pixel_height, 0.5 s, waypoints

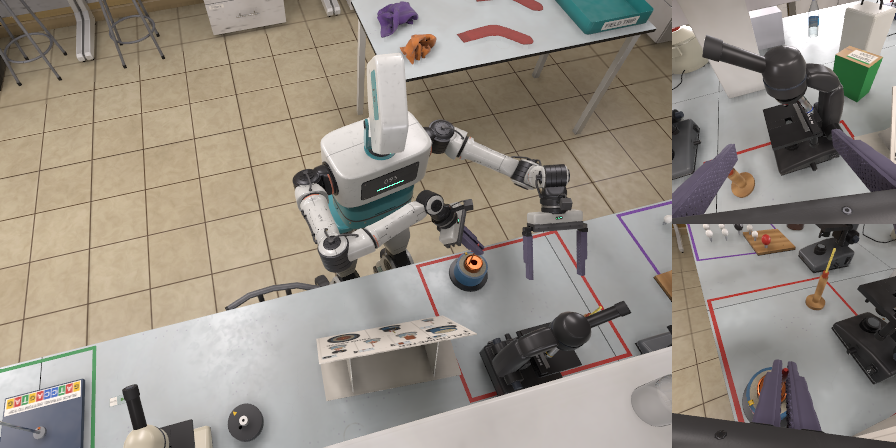R 407 1253 680, 67 72 -19, -28 0 -96, 7. L 560 1132 540, 6 63 -77, -100 0 -8, 128. Base. Camera 1449, -2 85 53, 100 3 0

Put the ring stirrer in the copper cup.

R474255152500500500494 B500500500
